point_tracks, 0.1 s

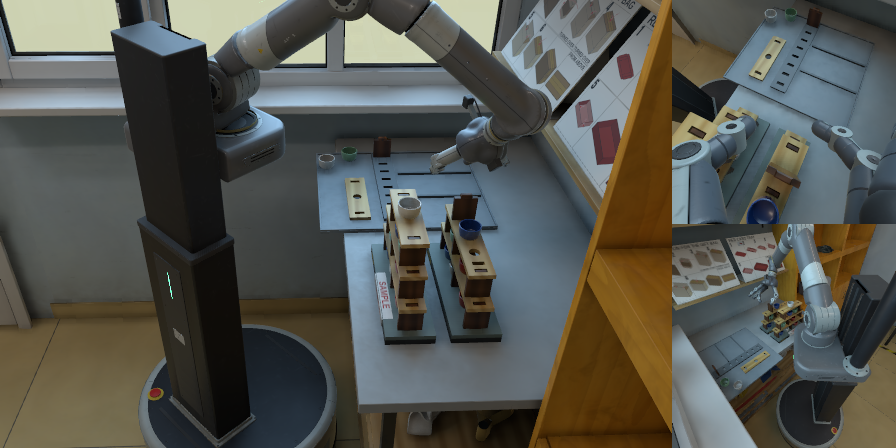R 269 -139 1466, -30 26 92, 90 -24 37, 67, tips 0 -46 175, 30 124 157, 0 44 178, -30 124 158. Base. Camera 1015, 1 -82 -58
0: (480.1, 142.2, 1.356)
1: (437.1, 166.1, 1.450)
2: (468.8, 158.2, 1.482)
3: (0.000, -0.046, 0.175)
4: (0.030, 0.124, 0.157)
5: (0.000, 0.044, 0.178)
6: (-0.030, 0.124, 0.158)
base: (0.000, 0.000, 0.000)

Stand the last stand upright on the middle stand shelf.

0: (466.8, 137.0, 1.408)
1: (427.1, 160.2, 1.504)
2: (459.1, 153.2, 1.534)
4: (0.030, 0.124, 0.158)
5: (0.000, 0.045, 0.178)
